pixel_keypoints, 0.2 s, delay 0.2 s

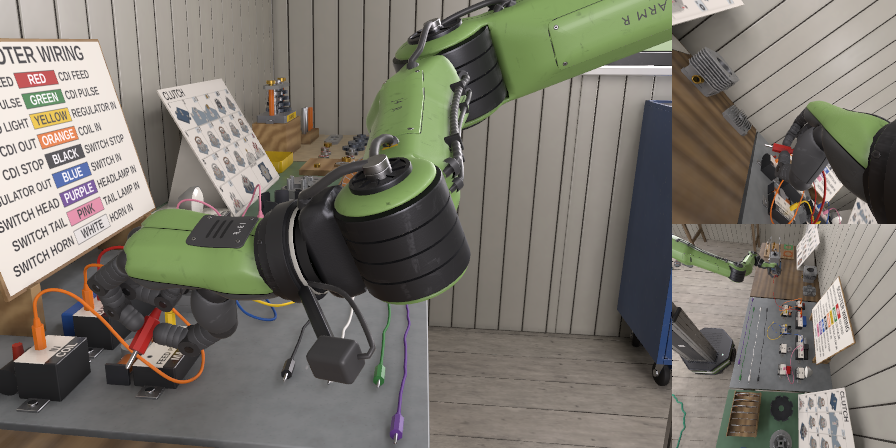R -143 81 471, -46 63 62, -85 -52 -11, 1, tips 17 34 106, 18 57 108, 6 45 64, -10 43 56. Base. Camera 358, 0 -96 -28

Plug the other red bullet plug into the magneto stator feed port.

R343523539317653555299639556t500504498i501496498m500500500r500499501 B500500500
